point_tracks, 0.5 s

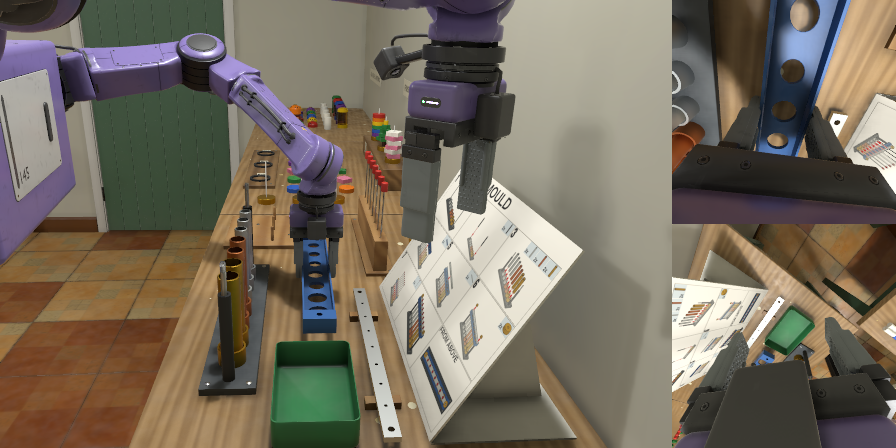R 106 -11 516, -2 94 35, -64 26 -72, 94. L -38 85 1016, -2 93 35, 100 0 7, 52. Base. Camera 498, 2 -93 -35
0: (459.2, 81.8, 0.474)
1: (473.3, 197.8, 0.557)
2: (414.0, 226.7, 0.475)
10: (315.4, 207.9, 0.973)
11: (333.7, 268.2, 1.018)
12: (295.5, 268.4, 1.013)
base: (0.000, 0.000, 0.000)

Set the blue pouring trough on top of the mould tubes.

0: (458.2, 81.1, 0.473)
1: (472.6, 197.3, 0.557)
2: (413.1, 226.2, 0.474)
10: (297.9, 142.6, 0.909)
11: (314.9, 210.1, 0.953)
12: (280.9, 210.0, 0.949)
